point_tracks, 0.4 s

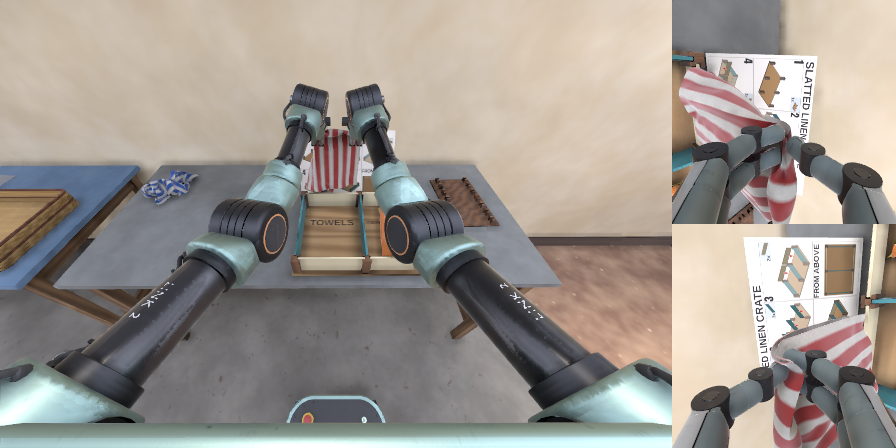R 62 -296 733, 0 -13 99, -1 99 13, 0, tips 0 -4 142, 12 8 145, -12 8 144. L -57 -297 733, 0 -13 99, 0 -99 -13, 1, tips 0 10 144, 12 -8 144, -12 -9 144. Base. Head 0 48. Camera 715, 0 -67 -74
0: (357.7, 120.5, 0.614)
1: (354.1, 129.3, 0.732)
2: (354.0, 135.7, 0.734)
3: (0.000, -0.004, 0.142)
4: (0.012, 0.008, 0.145)
5: (-0.012, 0.008, 0.144)
10: (314.2, 120.3, 0.614)
11: (317.5, 128.9, 0.731)
12: (317.6, 135.7, 0.734)
13: (0.000, 0.010, 0.144)
14: (0.012, -0.008, 0.144)
15: (-0.012, -0.009, 0.144)
base: (0.000, 0.000, 0.000)
head: (-0.001, 0.838)

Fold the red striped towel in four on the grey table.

0: (358.1, 119.8, 0.602)
1: (354.4, 134.1, 0.722)
2: (354.3, 140.3, 0.722)
3: (0.000, 0.016, 0.129)
4: (0.012, -0.011, 0.136)
5: (-0.012, -0.010, 0.135)
10: (313.5, 119.5, 0.602)
11: (317.3, 133.9, 0.722)
12: (317.3, 140.1, 0.722)
13: (0.000, -0.014, 0.129)
14: (0.012, 0.011, 0.135)
15: (-0.012, 0.009, 0.136)
